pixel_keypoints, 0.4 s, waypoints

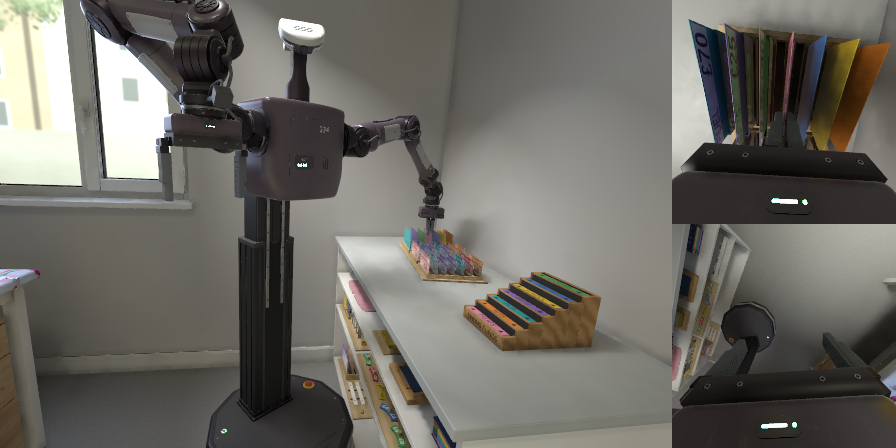R -220 -54 558, -5 98 19, -73 10 -68, 110. L 445 41 1572, -4 98 19, 100 4 -1, 3. Base. Camera 1198, 4 -98 -19

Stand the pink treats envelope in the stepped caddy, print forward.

R368341500405449500329453500 L594472499593509499591509499 B500500500
